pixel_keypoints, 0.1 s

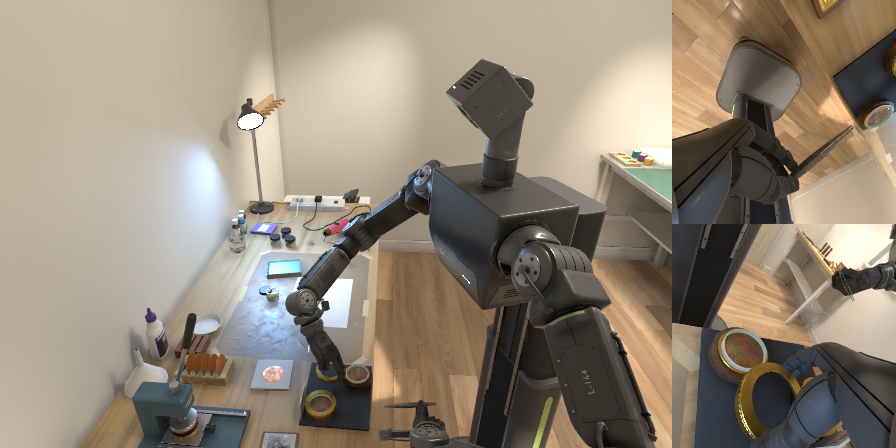R -17 396 1161, 2 89 46, 65 33 -68, 74, tips 12 -3 104, 20 83 105, 5 83 105, -8 34 48, -18 34 44. L 186 401 924, 11 -45 89, -19 -88 -43, 2, tips 12 -32 105, 20 -47 105, 5 -46 105, -8 -34 52, -18 -33 47. Base. Camera 1693, -3 -89 -46

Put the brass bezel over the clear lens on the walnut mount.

R502651492493692487514714498t502535498i499482501m500485499r499501499l500501499 L588848500583768502584775499t500496499i500502499m500502499r500500500l500500500 B500500500
